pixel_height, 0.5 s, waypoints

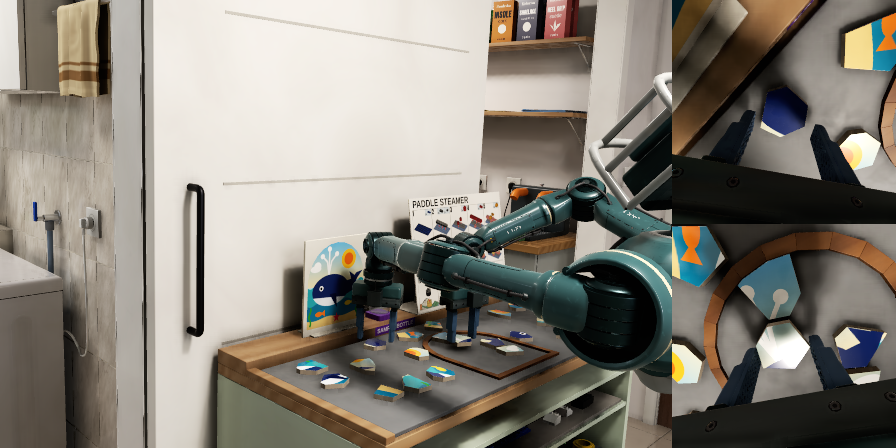R 310 479 1501, 0 100 1, 84 0 54, 54. L 108 479 1481, 0 100 0, 97 0 -25, 62. Base. Camera 520, 1 15 99, 100 -4 0

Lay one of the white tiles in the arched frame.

R461339029500500500495 L375339028500501500500 B500500500
